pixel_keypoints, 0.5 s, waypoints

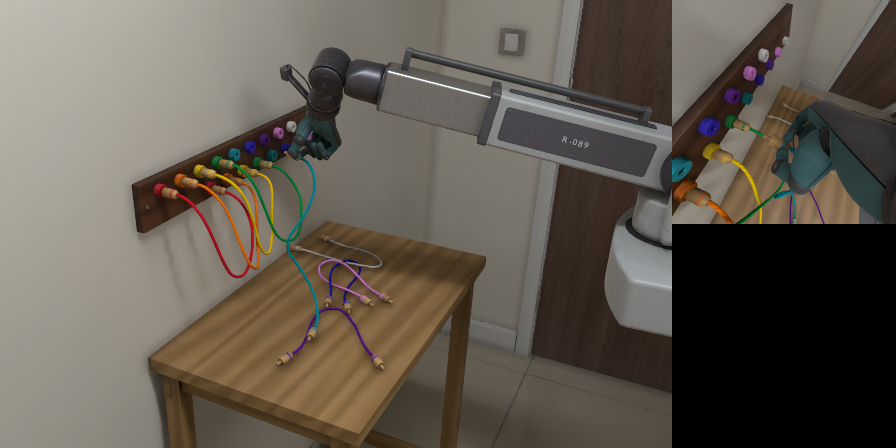R -81 -129 1434, -53 80 28, 42 -4 91, 0, tips 18 36 105, 19 58 103, 7 33 70, -8 29 64, -17 31 56. Base. Camera 784, 1 -91 -42

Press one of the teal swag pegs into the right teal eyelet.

R483345559451414558456415557t504528474i506475477m500500500r500500499l501500501 B500500500
